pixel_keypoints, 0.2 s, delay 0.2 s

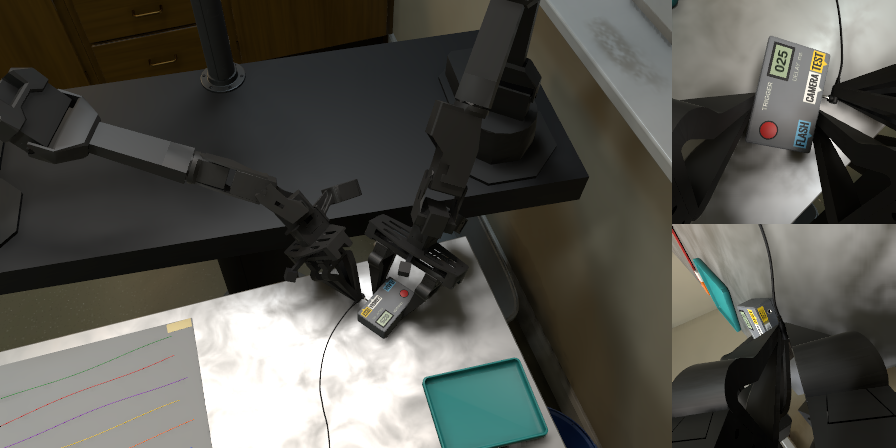R 28 100 959, 63 73 25, -45 9 89, 6. L 84 112 957, -30 83 47, -78 -50 38, 49. Camera 861, -3 -58 -81

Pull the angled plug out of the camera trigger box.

R468512500522602501516602497 L585512500538594499573630501
